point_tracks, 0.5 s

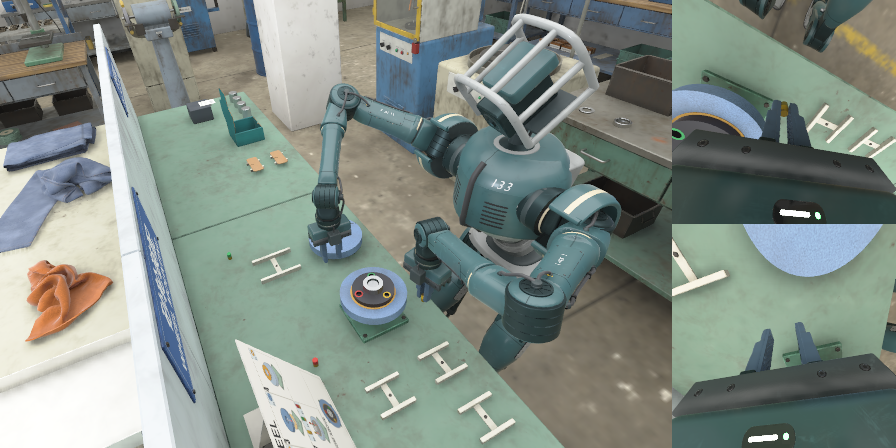R -12 91 1174, 6 77 63, 92 -29 27, 32. L 224 180 1039, 6 77 63, 65 45 -61, 10. Base. Camera 912, -6 -77 -63
0: (327.9, 222.3, 1.098)
1: (322.6, 257.3, 1.167)
2: (339.1, 251.7, 1.181)
10: (426.9, 259.8, 0.963)
11: (427.7, 296.9, 1.029)
12: (418.4, 290.2, 1.048)
base: (0.000, 0.000, 0.000)

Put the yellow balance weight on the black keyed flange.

10: (414.0, 251.1, 0.942)
11: (415.0, 286.7, 1.016)
12: (406.9, 285.5, 1.020)
